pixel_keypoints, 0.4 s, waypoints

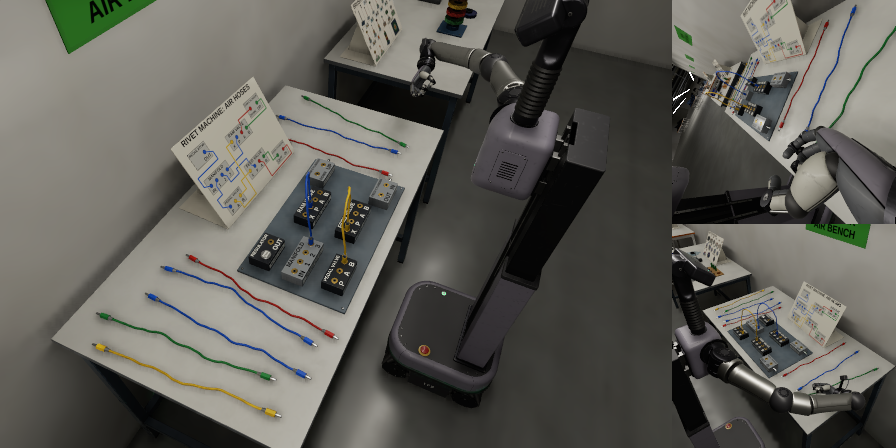R 319 -468 1631, 31 74 -60, -76 57 32, 16, tips 14 20 91, 14 59 92, 6 37 62, -8 34 56. Base. Camera 1118, 4 -65 -76

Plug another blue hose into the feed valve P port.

R556281483576297477570315487t500500500i500499500m500500499r500500500 B500500500
